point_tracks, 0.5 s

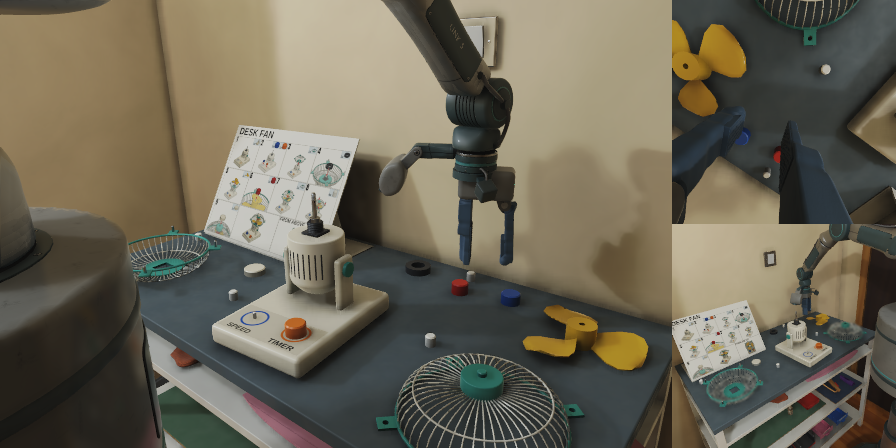R 223 52 862, 3 94 33, -95 -7 30, 46. Base. Camera 464, -4 -94 -33
0: (473.6, 184.2, 0.823)
1: (490.4, 256.1, 0.852)
2: (449.5, 252.5, 0.872)
base: (0.000, 0.000, 0.000)

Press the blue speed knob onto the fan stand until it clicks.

0: (473.0, 183.9, 0.823)
1: (489.8, 255.8, 0.852)
2: (449.0, 252.2, 0.872)
base: (0.070, 0.002, 0.000)
